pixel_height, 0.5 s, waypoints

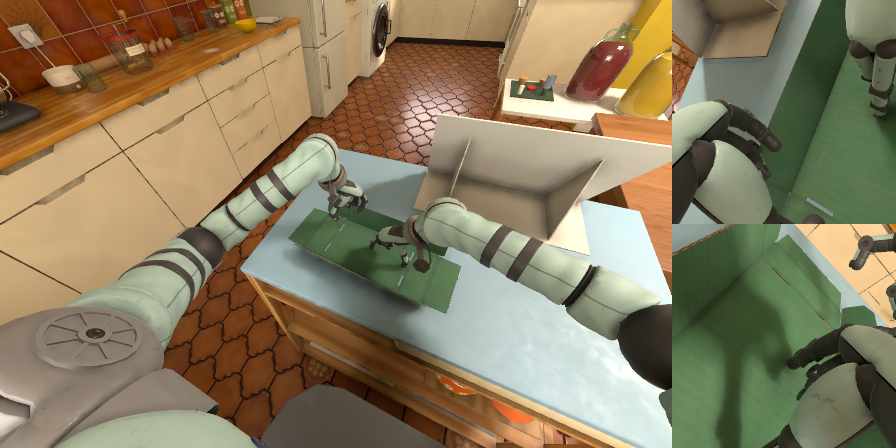R 94 533 348, 1 100 -1, -79 1 62, 56, tips 14 -6 103, 12 88 104, 5 37 62. L -2 476 437, -18 98 -12, -82 -21 -53, 40, tips 14 -4 97, 12 -77 99, 5 -37 62. Base. Camera 543, -5 76 65, 100 7 0

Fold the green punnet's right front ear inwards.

R387258000497499496485t497502500i505486503m500500500 L337195087489468512520t500514507i501488504m500500500 B500500500
